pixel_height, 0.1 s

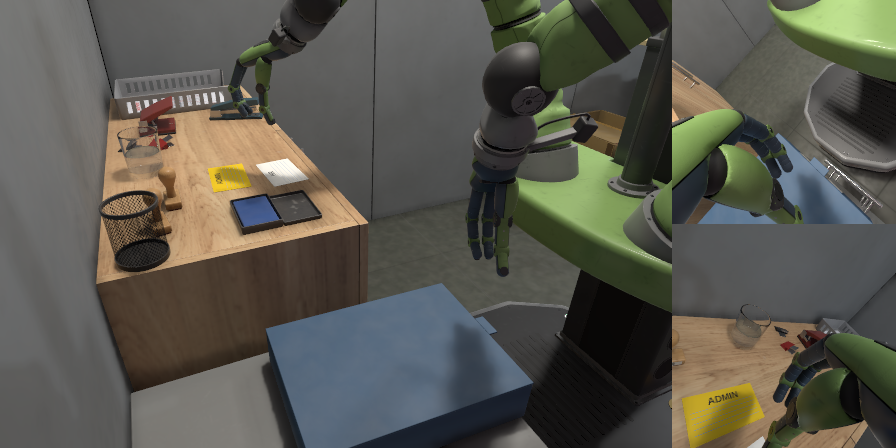R -161 276 915, -12 99 7, -87 -14 47, 44, tips 15 12 146, 23 70 144, 6 70 143. L 209 371 535, 1 95 -32, 2 -32 -95, 62, tips 16 -2 145, 23 -79 144, 6 -80 144. Camera 610, -1 51 86, 100 2 0

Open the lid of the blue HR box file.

R257117323501511502501t500499500i500500500m500500500 L493263220497523500499t500500500i500500500m500500500
